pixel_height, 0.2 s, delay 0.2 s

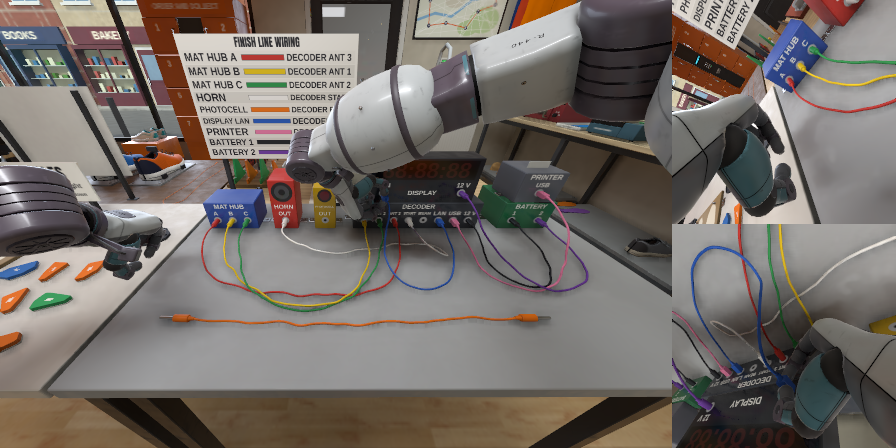R 136 271 551, 88 7 47, -9 100 1, 1, tips 24 42 133, 27 71 135, 9 56 79. L -422 334 361, -37 92 8, 0 9 -100, 6, tips 24 -39 133, 26 -77 135, 8 -54 93. Base. Head 0 33. Camera 393, 0 55 84, 100 0 0

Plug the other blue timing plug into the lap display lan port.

R385195122500500500499t501506498i501493497m500500500 L140261059500500500499t500500500i500500500m500500500 B500500500
